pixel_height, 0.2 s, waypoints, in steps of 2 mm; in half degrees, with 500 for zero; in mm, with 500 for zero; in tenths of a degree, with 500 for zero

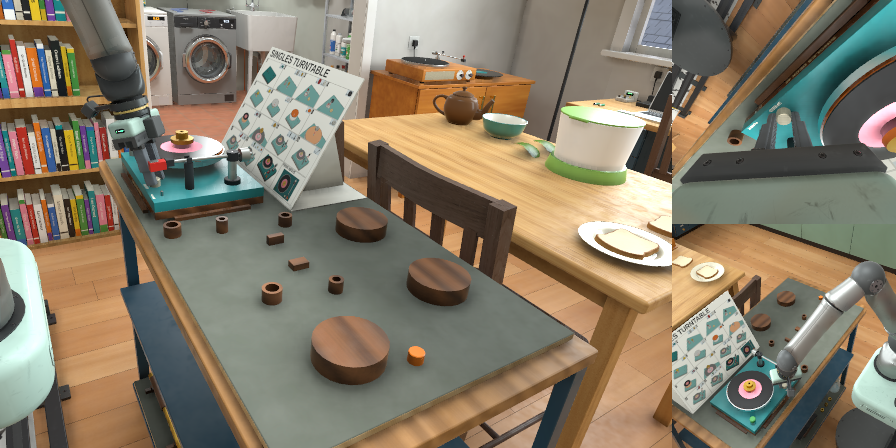R -327 377 914, 26 97 -4, 14 0 99, 21. Base. Camera 1249, 4 44 90, 100 -8 0

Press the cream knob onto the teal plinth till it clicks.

R153174437500500500511 B500500500
